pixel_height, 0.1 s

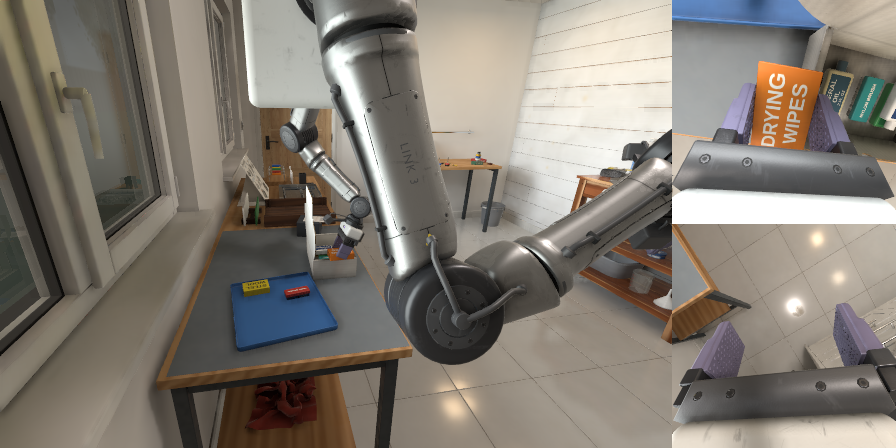R 437 193 458, 21 79 58, 97 -11 -20, 94. L 22 476 1003, -41 90 -10, -23 0 97, 54. Base. Camera 605, 1 35 94, 100 -2 0

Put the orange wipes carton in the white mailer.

R610240412 L339243130500503500497 B500500500
